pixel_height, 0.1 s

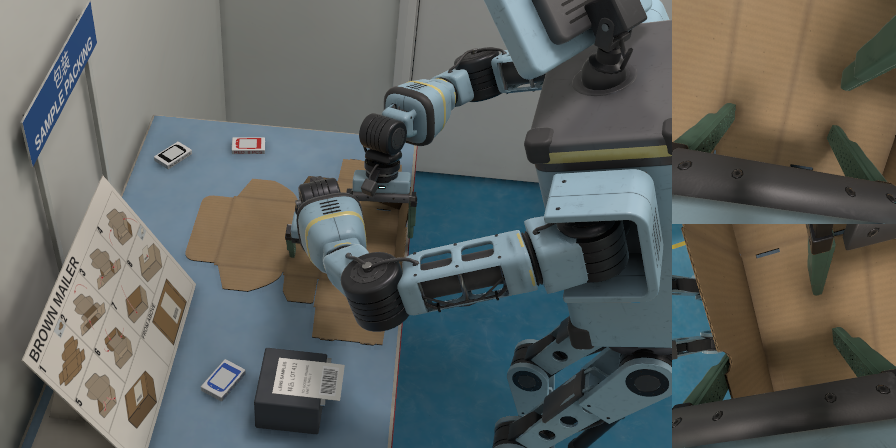R 132 1396 1456, 3 96 -27, -99 6 10, 110. L 16 1418 1405, 4 96 28, 99 0 -13, 110. Base. Camera 1435, 2 69 72, 100 -3 0

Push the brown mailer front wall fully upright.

R371236017500500500499 L322258003500500501501 B500500500
